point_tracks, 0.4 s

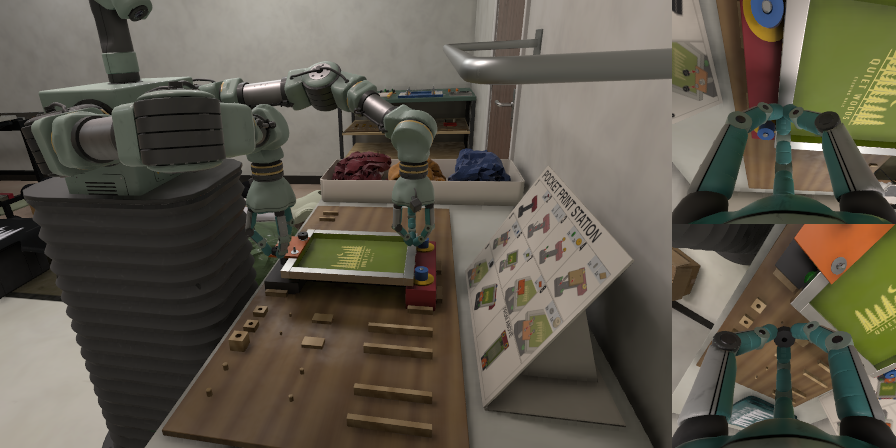R -120 49 860, 5 92 38, 100 -5 -3, 18, tips 0 -17 146, 16 8 147, -14 8 146. L 172 34 956, 5 92 39, -91 20 -35, 0, tips 0 6 146, 7 -5 146, -7 -5 146. Base. Camera 521, -6 -92 -39
0: (269.1, 191.1, 0.814)
1: (266.6, 247.8, 0.861)
2: (285.2, 247.0, 0.860)
3: (0.000, -0.017, 0.146)
4: (0.016, 0.008, 0.147)
5: (-0.014, 0.008, 0.146)
10: (412.3, 187.5, 0.909)
11: (407.5, 239.2, 0.952)
12: (415.1, 237.3, 0.959)
13: (0.000, 0.006, 0.146)
14: (0.007, -0.005, 0.146)
15: (-0.007, -0.005, 0.146)
base: (0.000, 0.000, 0.000)

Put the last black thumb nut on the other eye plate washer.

0: (286.4, 181.8, 0.901)
1: (287.2, 234.6, 0.942)
2: (296.3, 231.8, 0.954)
3: (0.000, -0.005, 0.141)
4: (-0.002, 0.000, 0.137)
5: (0.002, 0.000, 0.137)
10: (412.2, 187.4, 0.909)
11: (407.5, 239.1, 0.953)
12: (415.1, 237.2, 0.960)
13: (0.000, 0.003, 0.145)
14: (0.003, -0.003, 0.144)
15: (-0.003, -0.002, 0.144)
